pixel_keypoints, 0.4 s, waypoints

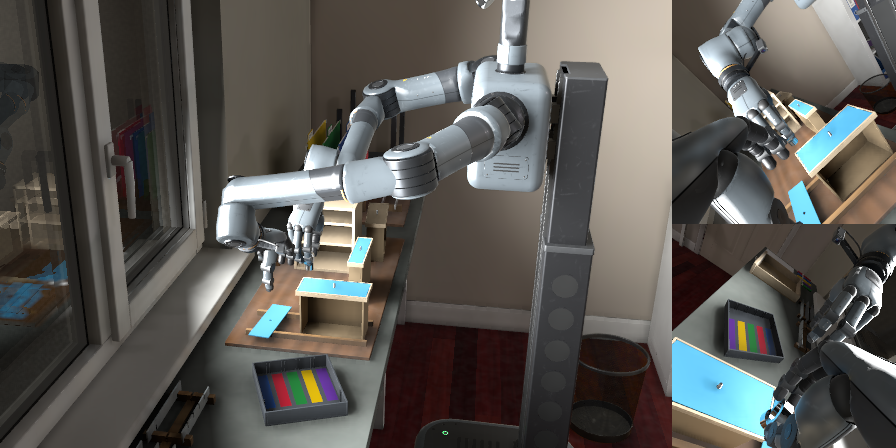R -61 71 1903, -1 93 37, -39 34 -85, 24, tips 17 27 124, 25 67 124, 6 67 125, -14 43 56. L -125 102 1761, 8 80 59, -34 58 -74, 73, tips 16 -2 124, 28 -92 125, 6 -91 125, -13 -40 67. Base. Camera 967, 1 -93 -37

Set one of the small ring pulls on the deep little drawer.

R497486483497555480495563486t500510498i500497499m500493497r500500500 L434503500434588501449551499t500500500i500500500m500500500r500500500 B501500500
